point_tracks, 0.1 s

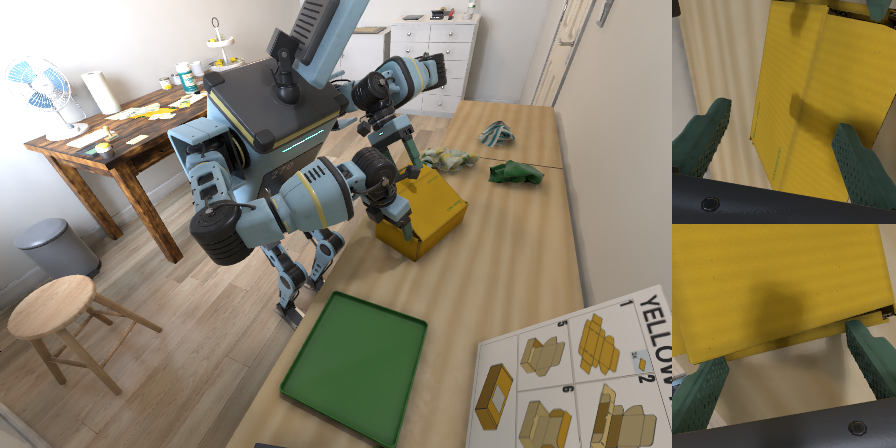R 143 4 756, 34 53 78, 63 48 -61, 88. L 177 -138 763, 45 88 14, -45 9 89, 76. Base. Camera 594, -7 -75 -66
0: (381.6, 195.8, 0.663)
1: (376.6, 214.7, 0.789)
2: (408.8, 235.6, 0.723)
10: (384.6, 124.4, 0.746)
11: (393.0, 172.9, 0.805)
12: (418.2, 163.3, 0.720)
base: (0.000, 0.000, 0.000)

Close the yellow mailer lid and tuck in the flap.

0: (381.5, 200.9, 0.676)
1: (376.4, 220.1, 0.801)
2: (408.1, 240.8, 0.734)
10: (381.7, 136.5, 0.774)
11: (389.9, 182.5, 0.834)
12: (413.9, 174.5, 0.748)
